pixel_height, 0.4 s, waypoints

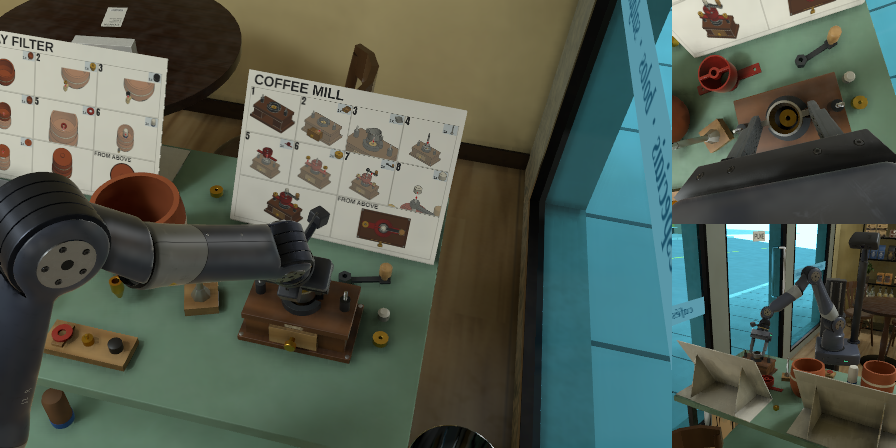R -19 880 730, 11 87 48, 98 0 -22, 67. Base. Camera 995, 3 71 70, 100 -4 0

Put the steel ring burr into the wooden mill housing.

R302285106500500500489 B500500500
